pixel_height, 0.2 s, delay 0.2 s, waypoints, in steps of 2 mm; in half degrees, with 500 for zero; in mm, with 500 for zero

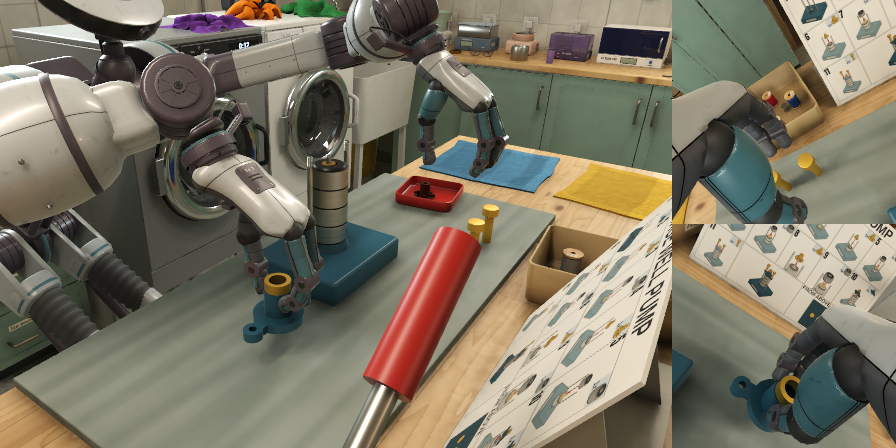R -69 367 579, 1 100 0, 82 -1 -57, 26, tips 22 36 153, 34 81 154, 9 83 154. L 196 293 854, -1 100 0, -85 -1 52, 62, tips 22 -17 153, 33 -99 155, 9 -99 154. Camera 1374, 1 44 90, 100 -1 0

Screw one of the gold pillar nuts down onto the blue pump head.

R276284504500500500486t501524492i499490497m500488495 L486184513500497499499t500501500i500500500m500501500
